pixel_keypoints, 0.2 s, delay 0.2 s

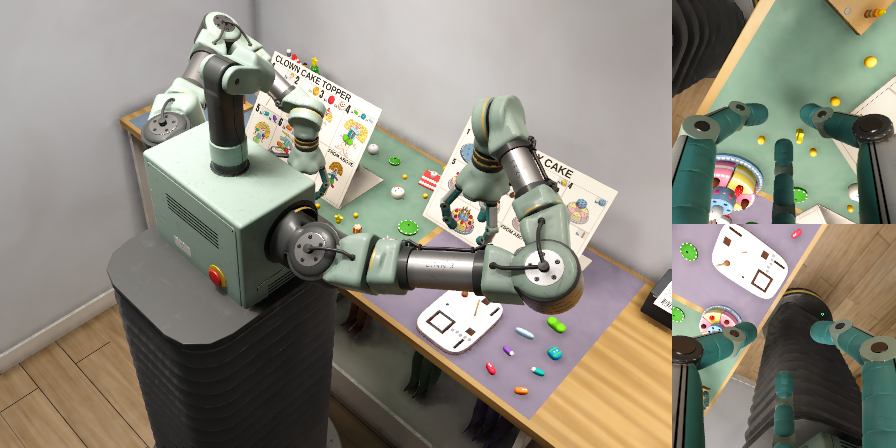R 257 3 1251, -4 72 69, -66 50 -56, 53, tips 0 -35 147, 30 17 147, -30 18 146. L -78 -79 1727, -4 76 65, -41 -60 68, 32, tips 0 24 146, 21 -12 147, -20 -12 146. Base. Camera 2018, 4 -73 -68

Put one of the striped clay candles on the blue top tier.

R647426500644487499624513501t500500500i500500500m500500500 L437384530433429531442448531i500500500m500500500
